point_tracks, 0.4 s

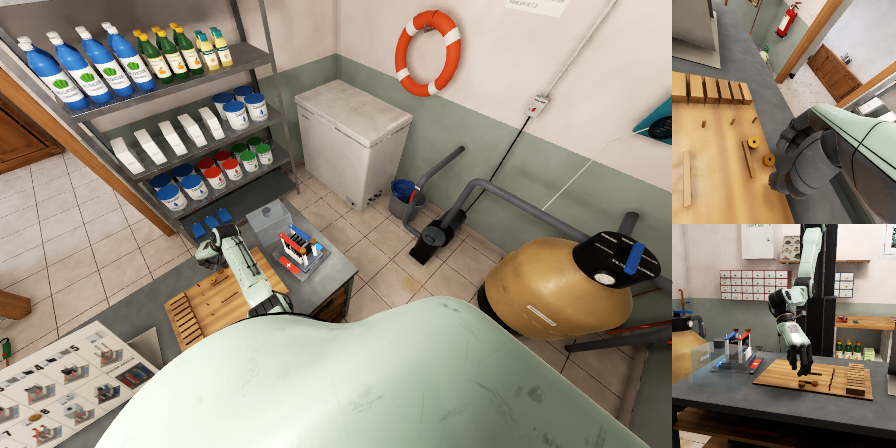R -492 171 939, 1 58 82, -99 -11 9, 39, tips 19 27 149, 31 85 150, 8 85 150, -13 49 79. Base. Camera 940, 0 -58 -82
0: (203.7, 250.3, 0.841)
1: (224.3, 264.8, 0.936)
2: (211.0, 263.0, 0.941)
3: (0.019, 0.027, 0.149)
4: (0.031, 0.085, 0.150)
5: (0.008, 0.085, 0.150)
6: (-0.013, 0.049, 0.079)
base: (0.000, 0.000, 0.000)

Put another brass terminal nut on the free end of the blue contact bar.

0: (200.1, 251.6, 0.843)
1: (221.0, 265.4, 0.940)
2: (207.2, 264.7, 0.942)
